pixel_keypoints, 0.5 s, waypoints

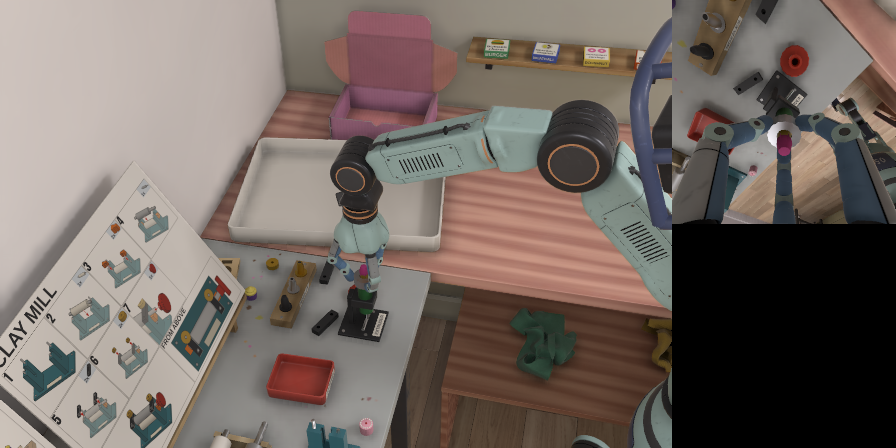R 50 93 1504, 6 74 67, 99 6 -16, 31, tips 0 -23 146, 20 12 146, -21 12 146. Base. Camera 1196, -7 -75 -66

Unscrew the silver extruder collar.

R524501499517573498536575500t500530481i461478469m538477470 B499500500
